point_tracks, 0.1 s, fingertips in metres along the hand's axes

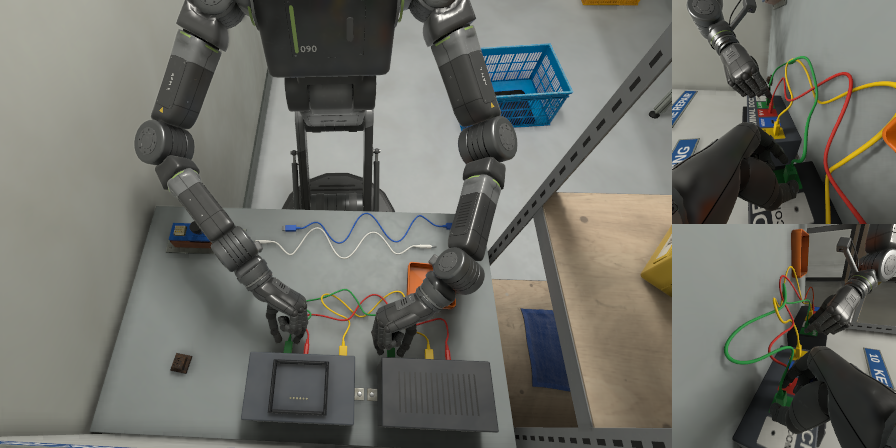R -102 240 828, -4 97 22, 100 4 -2, 12, tips 15 28 125, 15 66 125, 7 44 74, -10 40 65, -22 39 60. L 113 260 807, -7 95 31, 100 8 -1, 14, tips 15 -26 125, 15 -67 126, 6 -44 74, -10 -40 66, -21 -39 59. Base. Camera 901, -3 -46 -89
0: (287.3, 282.9, 0.801)
1: (279.2, 335.8, 0.828)
2: (294.3, 336.5, 0.827)
3 thumb: (0.015, 0.028, 0.125)
4 index: (0.015, 0.066, 0.125)
5 middle: (0.007, 0.044, 0.074)
6 ring: (-0.010, 0.040, 0.065)
7 little: (-0.022, 0.039, 0.060)
10: (396.7, 297.1, 0.770)
11: (397.7, 349.3, 0.807)
12: (381.4, 347.9, 0.807)
13 thumb: (0.015, -0.026, 0.125)
14 index: (0.015, -0.067, 0.126)
15 middle: (0.006, -0.044, 0.074)
16 ring: (-0.010, -0.040, 0.066)
17 little: (-0.021, -0.039, 0.059)
base: (0.000, 0.000, 0.000)

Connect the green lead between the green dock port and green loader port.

0: (289.3, 281.9, 0.800)
1: (282.8, 334.9, 0.827)
2: (294.6, 335.5, 0.827)
3 thumb: (0.015, 0.033, 0.125)
4 index: (0.015, 0.062, 0.125)
6 ring: (-0.010, 0.041, 0.066)
10: (396.8, 297.1, 0.770)
11: (397.8, 349.2, 0.807)
12: (381.5, 347.9, 0.807)
13 thumb: (0.015, -0.027, 0.125)
14 index: (0.015, -0.067, 0.125)
16 ring: (-0.010, -0.040, 0.065)
